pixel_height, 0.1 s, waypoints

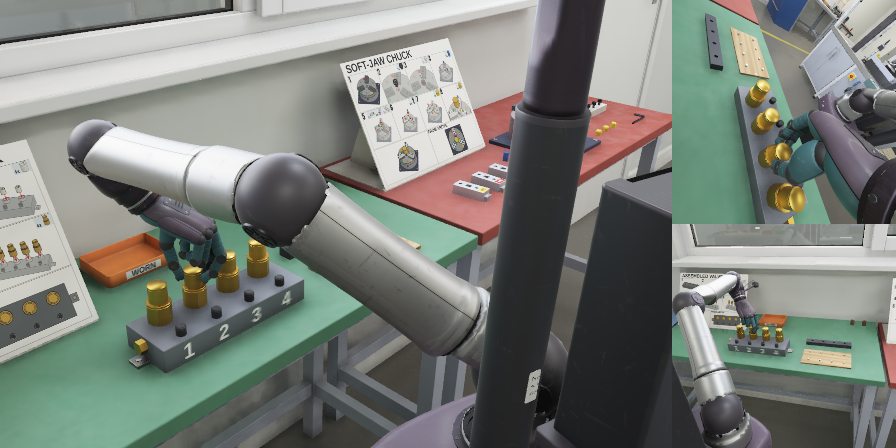R -204 547 929, 0 100 0, 100 0 9, 21, tips 15 27 124, 24 63 126, 6 64 125, -10 42 56, -22 42 51. Base. Camera 644, 1 44 90, 100 -2 0

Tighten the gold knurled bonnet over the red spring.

R193271096500484500486t500499500i500499500m500499500r501499501l501500500 B500500499
